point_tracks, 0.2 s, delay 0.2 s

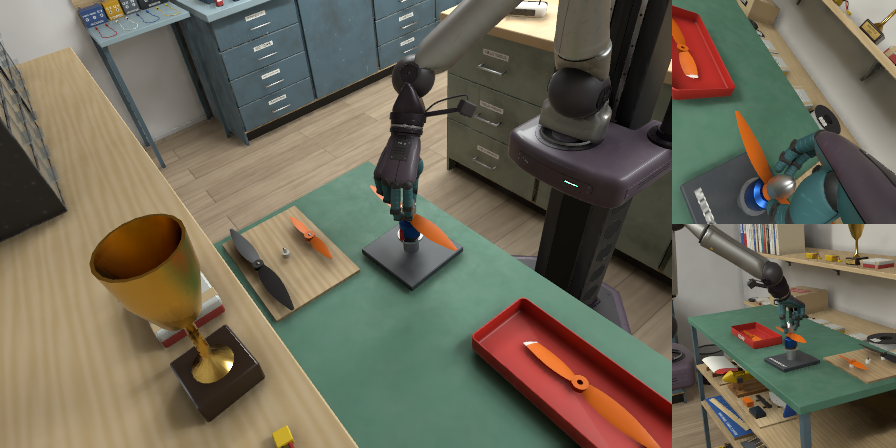R 139 -33 875, 16 72 68, -39 67 -63, 31, tips 15 24 124, 24 70 125, 6 70 125, -10 40 66, -21 39 59. Camera 711, -15 -73 -67
0: (404.2, 154.2, 0.794)
1: (411.4, 197.0, 0.891)
2: (403.7, 214.4, 0.859)
3: (0.015, 0.024, 0.124)
4: (0.024, 0.070, 0.125)
5: (0.006, 0.070, 0.125)
6: (-0.010, 0.040, 0.066)
7: (-0.021, 0.039, 0.059)

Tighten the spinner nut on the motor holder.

0: (403.6, 153.6, 0.795)
1: (398.0, 199.5, 0.892)
2: (416.1, 211.7, 0.859)
5: (0.006, 0.071, 0.126)
